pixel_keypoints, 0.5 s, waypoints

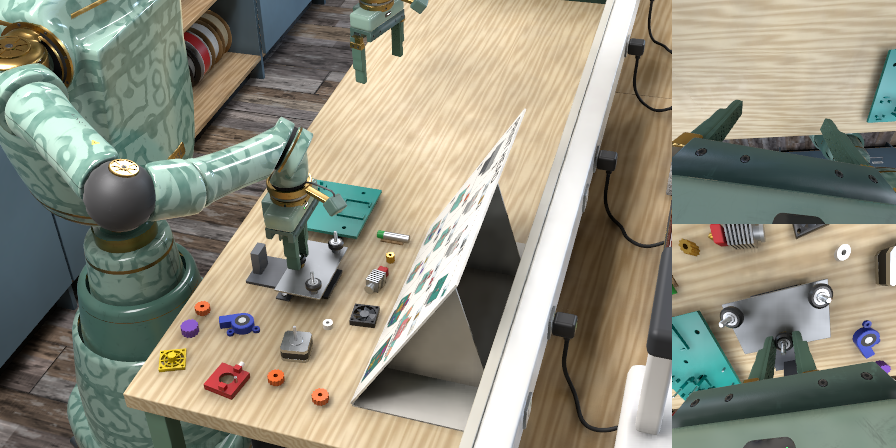R -62 51 1580, 7 79 61, -34 59 -73, 24. L 83 -307 1863, 7 79 61, -60 52 -61, 110. Base. Camera 1055, -6 -79 -61

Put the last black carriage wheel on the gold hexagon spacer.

R453457500467529503454563496 L539172500523281500561237500 B500500500
